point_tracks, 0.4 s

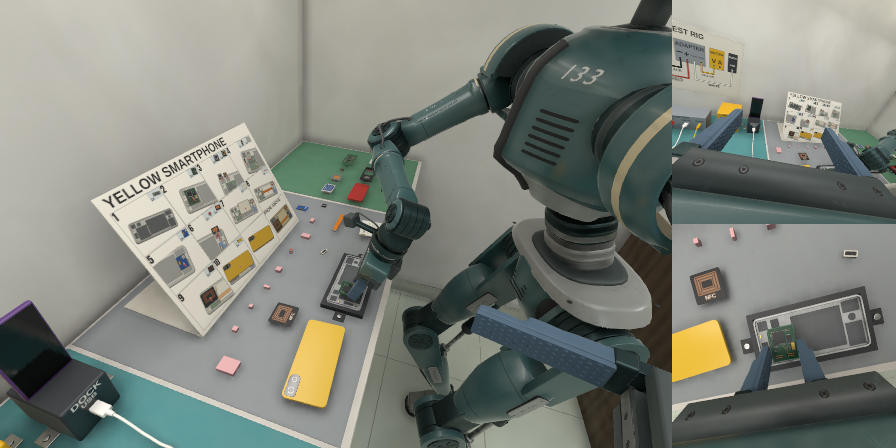R 44 133 695, -38 68 62, 32 -54 78, 35. L 72 97 177, -84 -30 46, 54 -50 68, 110. Base. Camera 546, 6 -82 -58
0: (382.4, 250.1, 0.620)
1: (352.0, 294.8, 0.673)
2: (359.0, 276.9, 0.717)
10: (798.0, 579.1, 0.122)
11: (494.0, 319.3, 0.221)
12: (425.1, 542.1, 0.133)
base: (0.000, 0.000, 0.000)

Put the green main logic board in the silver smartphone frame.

0: (382.8, 252.3, 0.621)
1: (352.5, 296.6, 0.674)
2: (359.0, 279.5, 0.716)
10: (797.5, 578.6, 0.122)
11: (493.9, 319.1, 0.221)
12: (424.8, 541.4, 0.133)
